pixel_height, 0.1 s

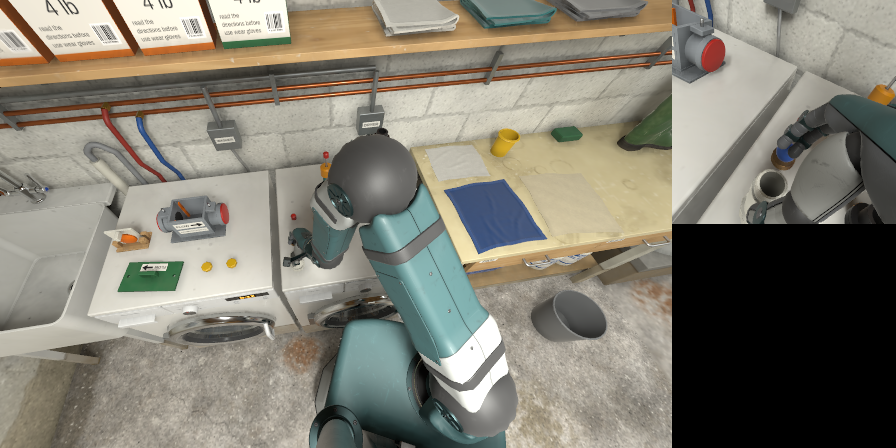R -135 753 367, -39 92 -7, -19 0 98, 61, tips 15 9 124, 21 85 125, 4 85 125. Base. Head 15 58. Camera 879, 0 85 53, 100 0 0

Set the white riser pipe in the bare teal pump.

R293254097500500500501t500500500i500500500m500501500 B500500500 E499500
